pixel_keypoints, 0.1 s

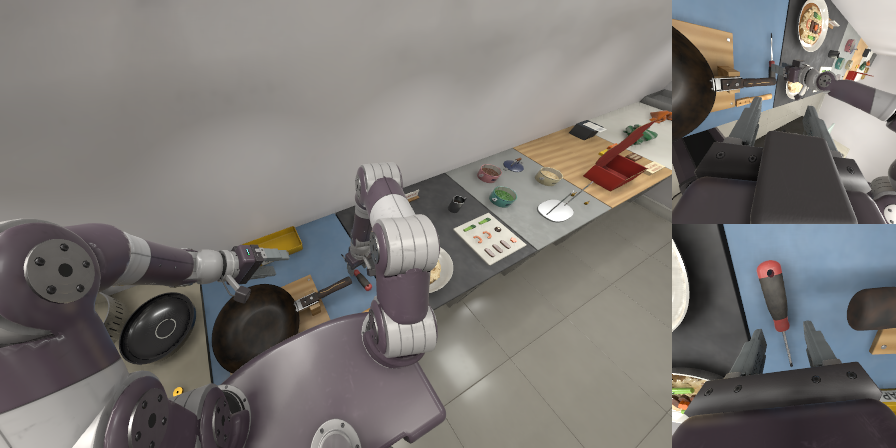R 85 178 901, 0 61 79, -84 44 -33, 54. L -161 107 608, 63 10 77, 61 -68 -41, 61. Base. Camera 886, 0 -61 -79

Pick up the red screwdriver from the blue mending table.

R522547531525563525513573530 L397559502
